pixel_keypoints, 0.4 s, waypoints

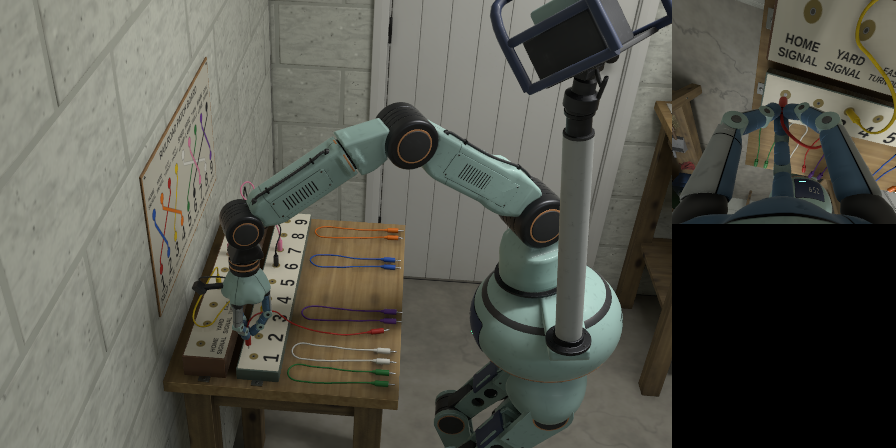R -177 212 1662, 0 84 54, 35 -50 79, 3, tips 0 -13 148, 8 3 146, -7 0 146. Base. Camera 1239, 2 -82 -57

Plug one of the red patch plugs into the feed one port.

R411593506413666508417659505t500506498i496496497m503497498 B500500500
